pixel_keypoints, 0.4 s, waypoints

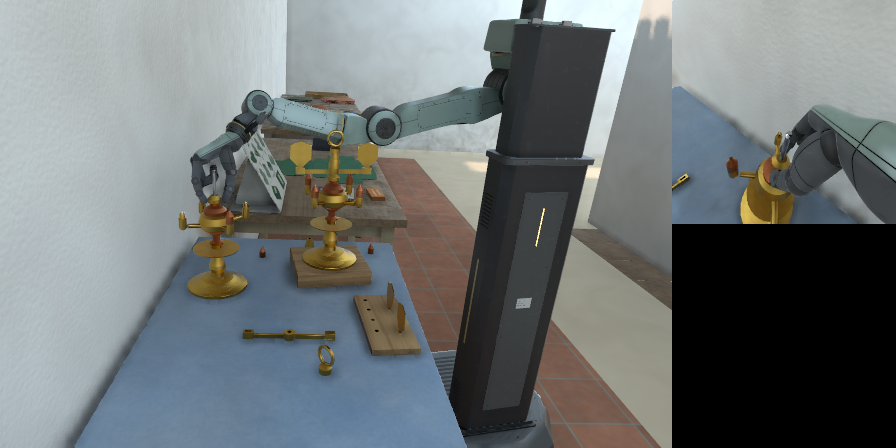R -295 -67 1170, 7 100 -4, -94 5 -34, 18, tips 19 30 149, 21 81 150, 8 54 76, -14 51 67. Base. Camera 602, 5 -94 -35

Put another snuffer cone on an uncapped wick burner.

R392382565401451559382450563t500493500i499508500m500498512r500497512 B500500500
